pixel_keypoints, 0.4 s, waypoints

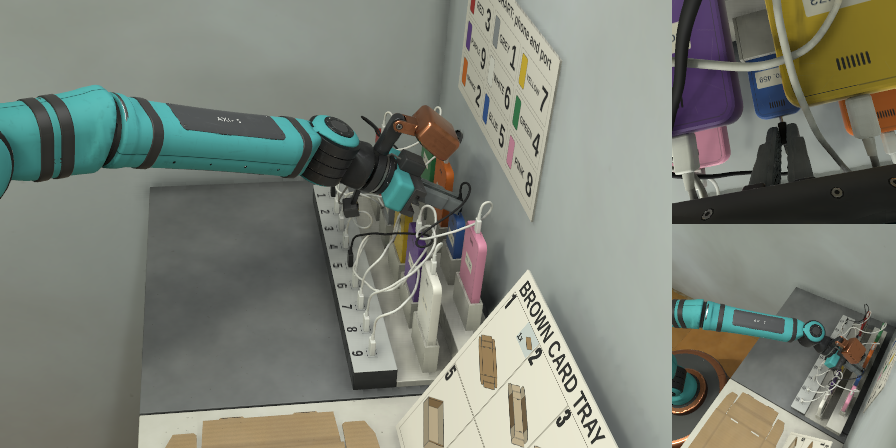R 178 -33 1479, 87 33 37, -14 -56 82, 8. Base. Camera 976, 3 -83 -56

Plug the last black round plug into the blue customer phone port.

R548436504615481507612471502 B500500500
